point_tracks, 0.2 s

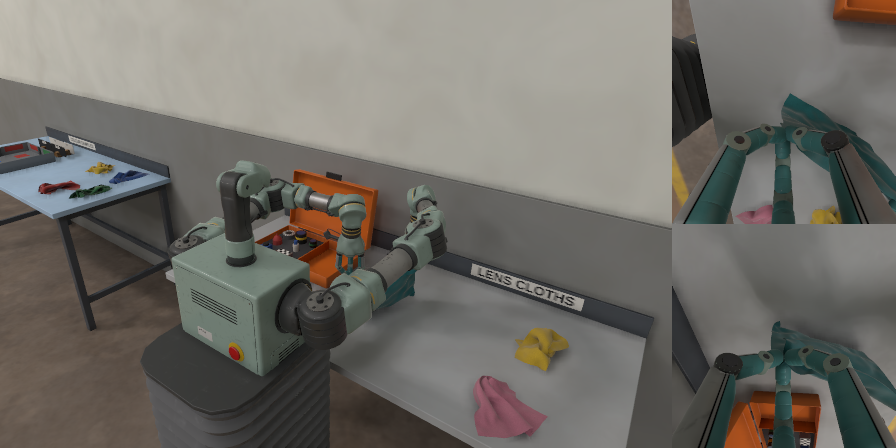R 273 122 1530, 2 85 53, -94 20 -28, 3, tips 0 -10 143, 9 5 142, -8 3 142. L 44 159 1451, -1 86 50, 7 -50 86, 0, tips 0 8 145, 4 -1 142, -6 -5 144. Base. Camera 966, 1 -90 -43
0: (417.7, 229.2, 1.467)
1: (418.0, 258.2, 1.534)
2: (412.1, 259.6, 1.527)
3: (0.000, -0.010, 0.143)
4: (0.009, 0.005, 0.142)
5: (-0.008, 0.003, 0.142)
10: (349.9, 241.1, 1.391)
11: (348.9, 270.5, 1.460)
12: (348.6, 274.2, 1.443)
13: (0.000, 0.008, 0.145)
14: (0.004, -0.001, 0.142)
15: (-0.006, -0.005, 0.144)
base: (0.000, 0.000, 0.000)

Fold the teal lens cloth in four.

0: (421.6, 223.7, 1.456)
1: (422.1, 252.9, 1.523)
2: (416.4, 253.7, 1.520)
3: (0.000, -0.002, 0.138)
4: (-0.003, -0.001, 0.134)
5: (0.003, -0.002, 0.135)
10: (348.9, 229.3, 1.417)
11: (349.2, 257.8, 1.490)
12: (347.6, 261.5, 1.473)
13: (0.000, -0.004, 0.138)
14: (-0.007, 0.004, 0.135)
15: (0.009, 0.004, 0.134)
